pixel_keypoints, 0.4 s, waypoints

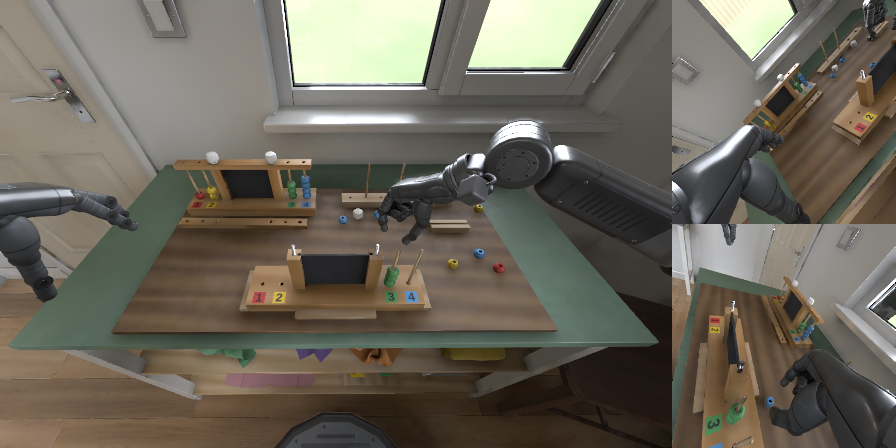R 116 15 466, -15 77 62, -77 -49 42, 19, tips 15 23 125, 15 70 126, 7 43 74, -10 40 66, -21 39 59. L -333 40 326, 0 69 72, -26 70 -67, 96, tips 15 12 123, 21 -106 124, 4 -106 125, -13 -107 122, -28 -104 102. Base. Head 0 37. Camera 486, 0 -69 -72

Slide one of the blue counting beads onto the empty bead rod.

R561460711549537654537526647t500500500i500499500m500500499r500500499l500500500 L168435501 B500500500
